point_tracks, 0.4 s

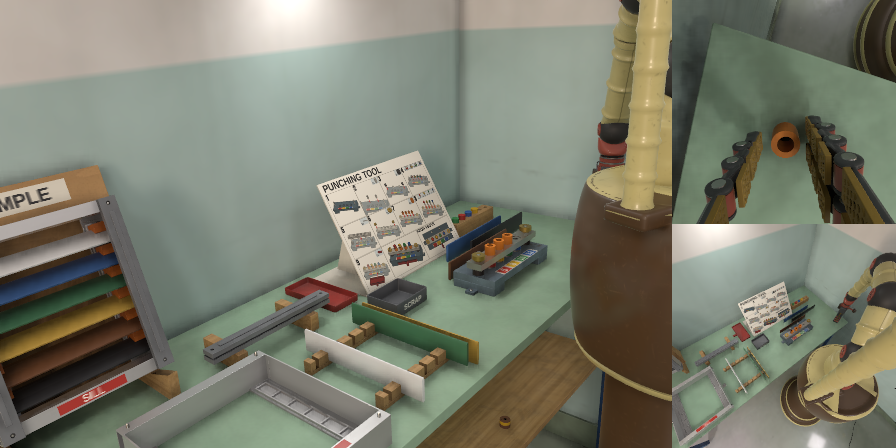R 773 5 1739, 6 95 32, -39 31 -86, 40. Base. Camera 1483, -7 -94 -33
0: (608.7, 184.1, 1.701)
1: (605.3, 221.4, 1.765)
2: (605.2, 228.1, 1.713)
base: (0.000, 0.000, 0.000)

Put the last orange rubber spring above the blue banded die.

0: (608.8, 186.3, 1.702)
1: (605.4, 223.5, 1.766)
2: (605.3, 230.3, 1.714)
